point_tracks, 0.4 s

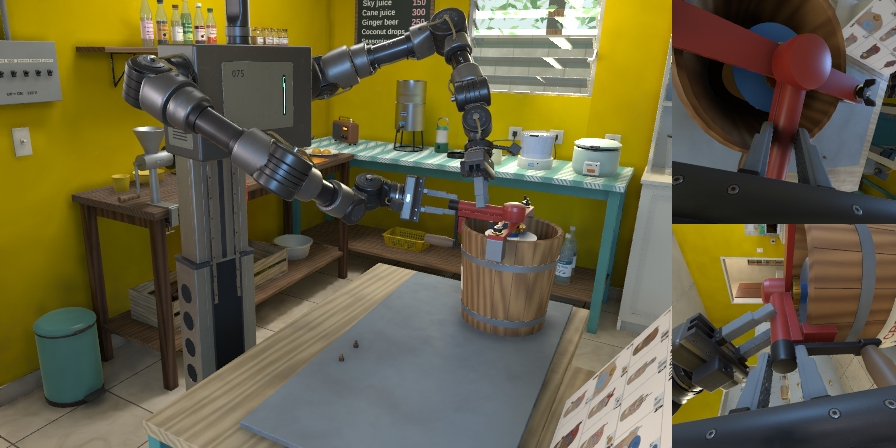R 284 -49 1370, 98 15 -10, -15 99 8, 27. L 352 -47 1336, 1 98 -21, -47 -18 -87, 25. Base. Camera 640, 1 -95 -30
0: (401.7, 196.1, 1.382)
1: (451.6, 193.9, 1.368)
2: (448.5, 212.7, 1.372)
10: (478.4, 156.0, 1.361)
11: (479.0, 201.6, 1.316)
12: (483.5, 205.5, 1.355)
base: (0.000, 0.000, 0.000)

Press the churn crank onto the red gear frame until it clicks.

0: (401.6, 196.2, 1.381)
1: (452.1, 191.0, 1.366)
2: (447.9, 216.1, 1.371)
10: (478.5, 157.3, 1.361)
11: (477.1, 201.7, 1.305)
12: (484.4, 208.0, 1.368)
